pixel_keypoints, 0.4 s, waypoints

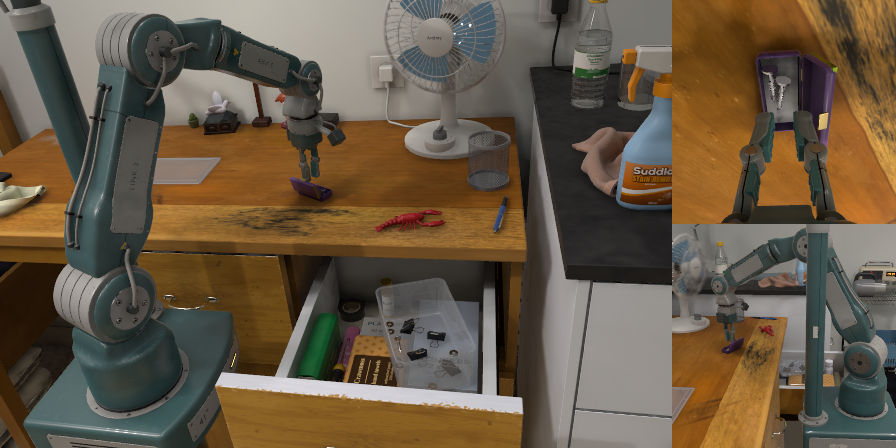R -52 -105 1224, 9 87 49, -67 41 -61, 14. Camera 1514, -11 -85 -51

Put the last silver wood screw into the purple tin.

R477326423489410428475418430
